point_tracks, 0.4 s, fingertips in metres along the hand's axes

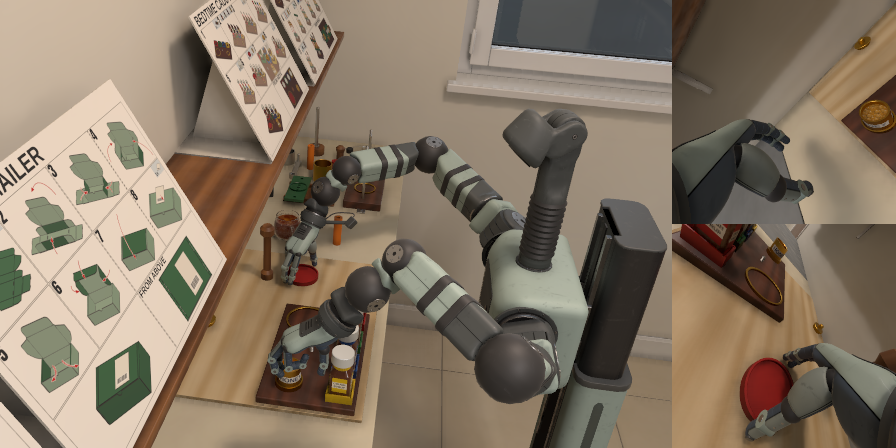R -83 114 1677, -5 86 50, -61 37 -70, 81, tips 13 -10 103, 20 90 104, 5 89 106, -8 34 55. L -59 242 1157, -6 86 50, 100 4 5, 54, tips 13 -6 104, 20 -73 105, 5 -72 106, -8 -34 55. Base. Camera 977, 6 -86 -51
0: (302.0, 227.5, 1.616)
1: (313.6, 261.6, 1.712)
2: (286.9, 279.2, 1.642)
3 thumb: (0.013, -0.010, 0.103)
4 index: (0.020, 0.090, 0.104)
5 middle: (0.005, 0.089, 0.106)
6 ring: (-0.008, 0.034, 0.055)
10: (302.4, 310.4, 1.097)
11: (322.0, 368.9, 1.159)
12: (277.6, 367.5, 1.156)
13 thumb: (0.013, -0.006, 0.104)
14 index: (0.020, -0.073, 0.105)
15 middle: (0.005, -0.072, 0.106)
16 ring: (-0.008, -0.034, 0.055)
base: (0.000, 0.000, 0.000)

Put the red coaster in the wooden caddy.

0: (301.9, 229.0, 1.619)
1: (313.4, 263.1, 1.715)
2: (287.0, 280.4, 1.645)
3 thumb: (0.013, -0.003, 0.104)
4 index: (0.020, 0.086, 0.105)
5 middle: (0.005, 0.087, 0.105)
10: (302.5, 310.3, 1.097)
11: (322.3, 368.8, 1.159)
12: (277.7, 367.4, 1.156)
